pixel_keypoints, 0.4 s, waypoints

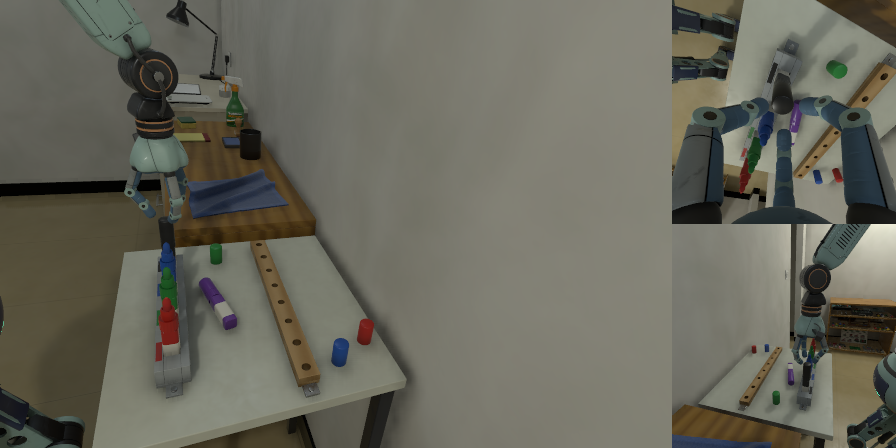R -326 -26 742, -9 87 48, 97 -3 25, 37, tips 0 -27 146, 23 14 147, -23 13 146. Base. Camera 519, 11 -88 -46

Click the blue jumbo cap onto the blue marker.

R358384437345483431380476451t500500500i501500500m499500500 B500500500
